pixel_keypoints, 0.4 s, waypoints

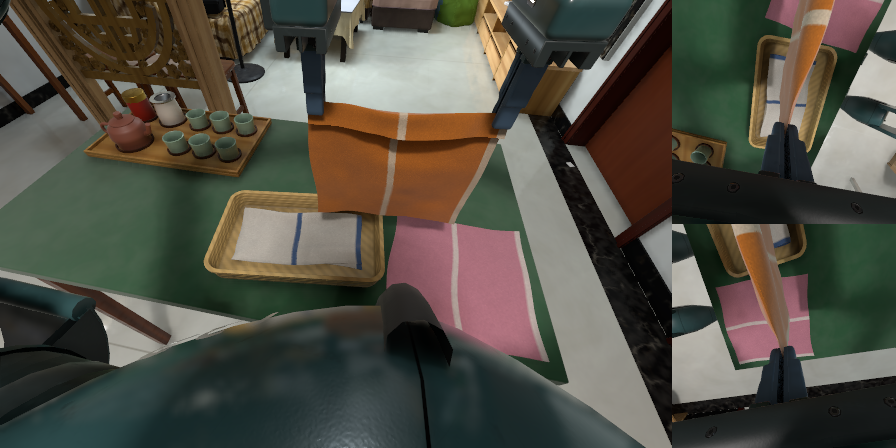R 197 -128 321, 1 62 78, 13 -78 61, 3. L -25 -151 337, 0 62 79, -13 78 -61, 3. Base. Head 12 52. Camera 456, 0 -62 -79

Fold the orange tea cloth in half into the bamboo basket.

R685150466632361471627341481 L417141458438342464443325474 B500500500
